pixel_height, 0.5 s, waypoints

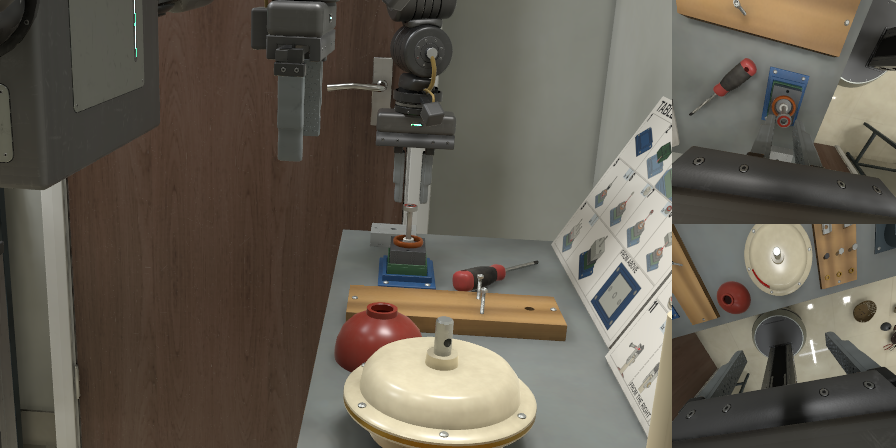R -27 150 791, 0 100 0, -11 0 -99, 110. L 122 314 1225, 0 100 0, -100 0 7, 25. Base. Camera 444, 1 29 96, 100 -4 0

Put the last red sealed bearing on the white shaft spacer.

R300133294 L410193130500501500487 B500500500
